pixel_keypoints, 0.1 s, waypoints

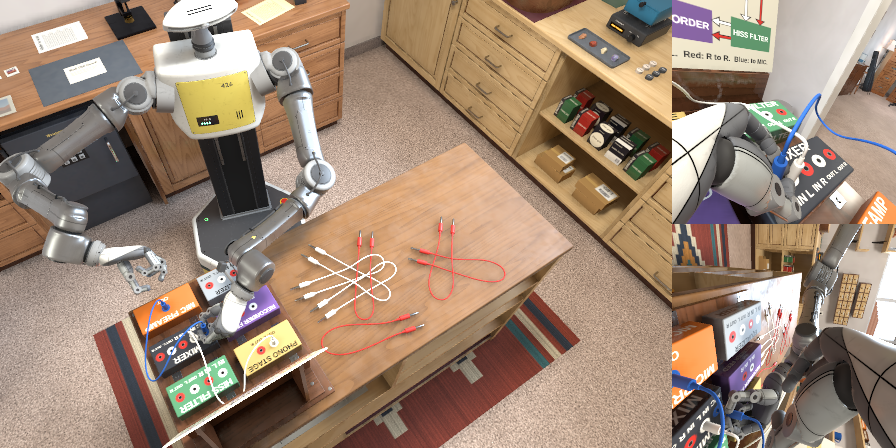R -465 157 1208, 57 81 13, 72 -57 39, 12, tips 17 31 122, 18 71 124, 7 47 80, -11 43 71. L -367 285 1263, -80 40 44, -14 -84 52, 0, tips 18 -39 122, 20 -61 123, 7 -47 73, -11 -45 66. Base. Camera 1288, 2 -55 -83

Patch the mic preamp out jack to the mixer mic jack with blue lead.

R291532500315593501324584499t501500500i499501499m500500500r500501500 L395633495365647499365664493t499509501i497488501m500500507r500502505 B500500500
